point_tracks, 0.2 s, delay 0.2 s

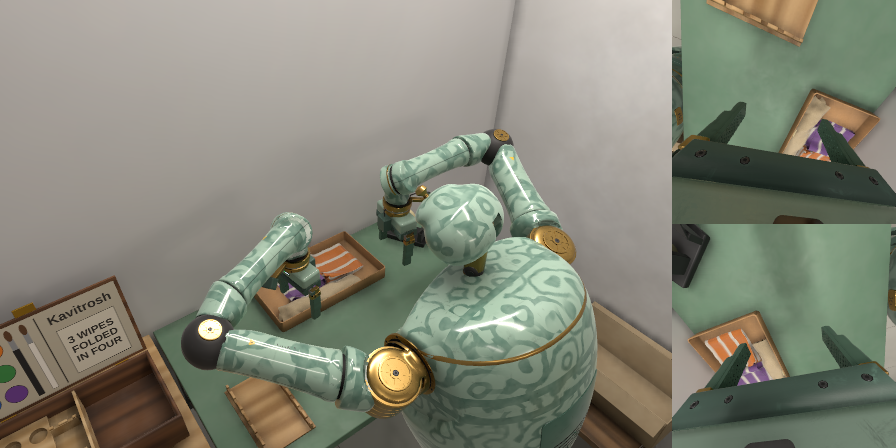R 148 59 1358, 2 77 63, 46 55 -69, 100. L -83 175 1231, 4 76 65, -69 -45 57, 101. Base. Camera 1087, -4 -77 -64
0: (395.8, 208.8, 1.282)
1: (381.1, 232.7, 1.400)
2: (406.8, 260.5, 1.316)
10: (293.9, 261.8, 1.153)
11: (282.2, 285.4, 1.266)
12: (316.3, 313.4, 1.197)
base: (0.000, 0.000, 0.000)

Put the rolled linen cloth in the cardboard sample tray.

0: (426.5, 207.1, 1.250)
1: (410.8, 230.2, 1.373)
2: (436.3, 262.1, 1.278)
10: (301.7, 276.3, 1.090)
11: (285.0, 301.1, 1.201)
12: (328.8, 329.8, 1.133)
